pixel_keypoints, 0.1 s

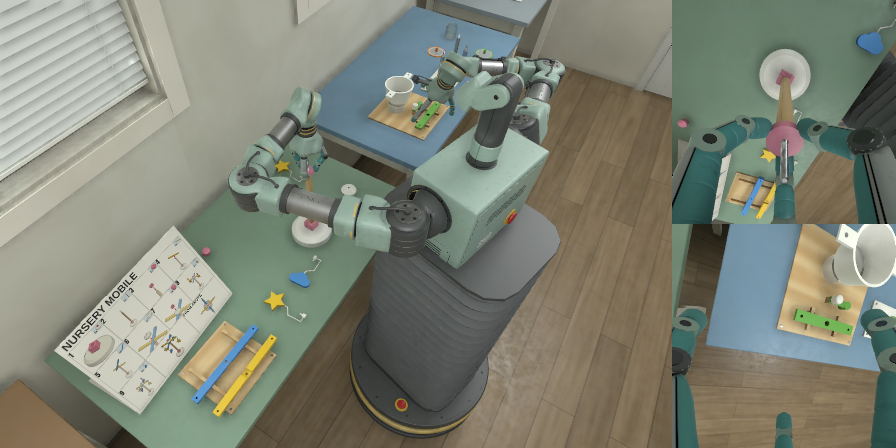R 331 -418 1617, -13 24 96, 72 -65 26, 142, tips 0 -82 147, 71 41 147, -71 41 147. L -84 -163 1379, -1 62 79, 94 -27 22, 27, tips 0 22 146, 19 -10 146, -19 -10 146. Base. Camera 1298, 0 -62 -79

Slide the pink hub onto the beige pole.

R604295500 L470372500477416499466420501t500494498i491504496m509504497 B500500500
